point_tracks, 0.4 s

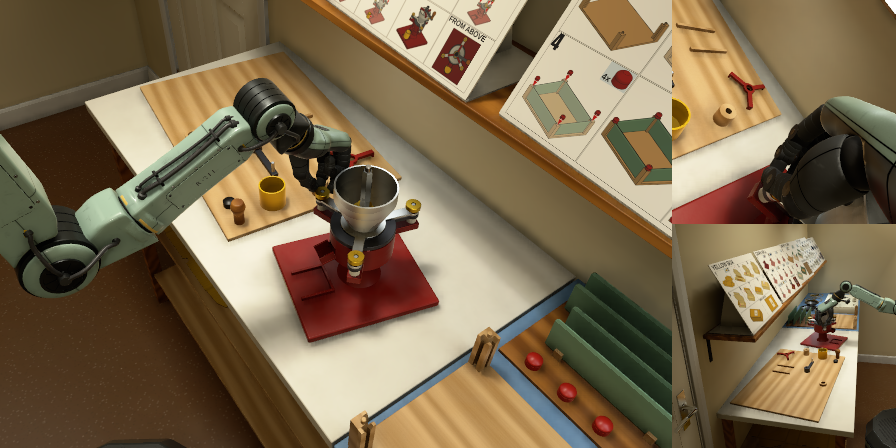R -28 -66 1067, 8 75 66, 58 -57 58, 0, tips 35 55 143, 30 69 148, 7 73 149, -14 51 68. Base. Camera 885, 3 -70 -71
0: (312.8, 129.9, 0.988)
1: (316.2, 189.6, 1.061)
2: (322.8, 183.6, 1.073)
3: (0.035, 0.055, 0.143)
4: (0.030, 0.069, 0.148)
5: (0.007, 0.073, 0.149)
6: (-0.014, 0.051, 0.068)
base: (0.000, 0.000, 0.000)

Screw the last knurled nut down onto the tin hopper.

0: (312.9, 131.4, 0.986)
1: (312.6, 194.5, 1.052)
2: (326.4, 182.2, 1.077)
3: (0.019, 0.034, 0.148)
4: (0.030, 0.076, 0.149)
5: (0.006, 0.077, 0.149)
6: (-0.014, 0.051, 0.067)
base: (0.000, 0.000, -0.001)
